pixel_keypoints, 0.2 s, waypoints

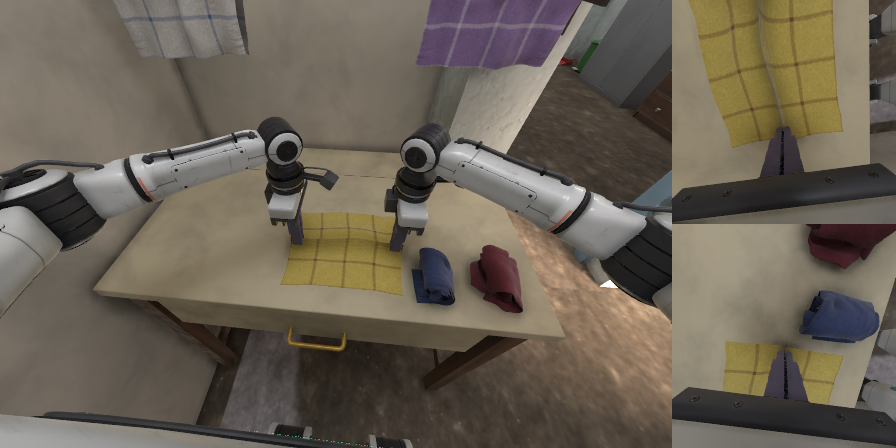R 141 49 595, 0 65 76, -10 75 -65, 2. L -92 33 609, 0 65 76, -10 75 -65, 2. Base. Head 6 49. Camera 1286, 0 -66 -75

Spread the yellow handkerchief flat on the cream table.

R572466464560518467560525474 L453455469458518471461504479 E500500
